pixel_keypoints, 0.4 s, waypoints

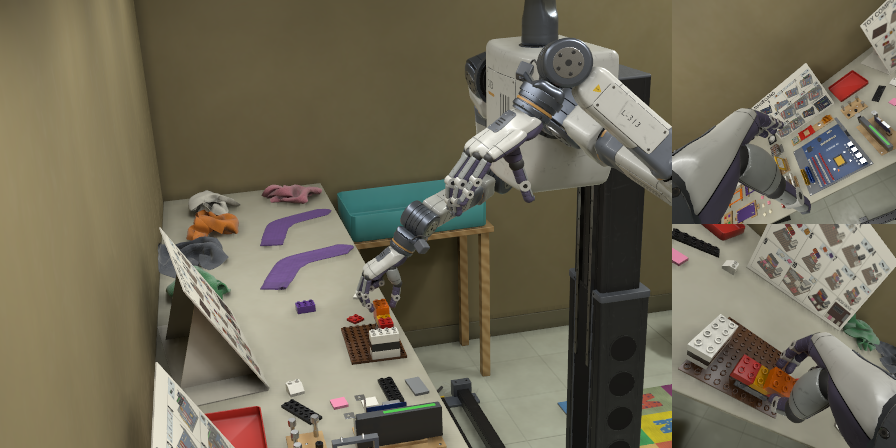R 108 190 2018, 7 94 34, -99 11 -9, 36, tips 14 21 124, 24 72 125, 6 73 125, -10 42 57, -22 41 52. L 230 -36 1269, 7 94 34, 98 -12 14, 96, tips 15 12 123, 21 -106 124, 4 -106 125, -13 -107 122, -28 -104 102. Base. Camera 948, -7 -94 -34

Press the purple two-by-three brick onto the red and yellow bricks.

R530527506547597502520598509t501498501i500502500m501502501r500499508l501498507 L652345500 B500500500
